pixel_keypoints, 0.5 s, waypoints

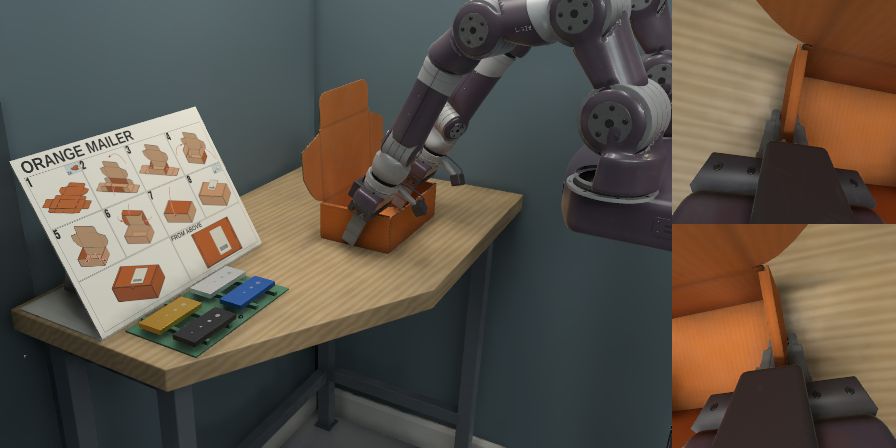R 149 -54 1584, -40 73 55, 50 -33 80, 14. L 34 22 1400, -39 74 55, 49 -33 80, 13. Base. Camera 582, 1 -92 -39

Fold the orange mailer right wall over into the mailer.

R588396499559464494568453504 L538435499522499504509512492 B500500500
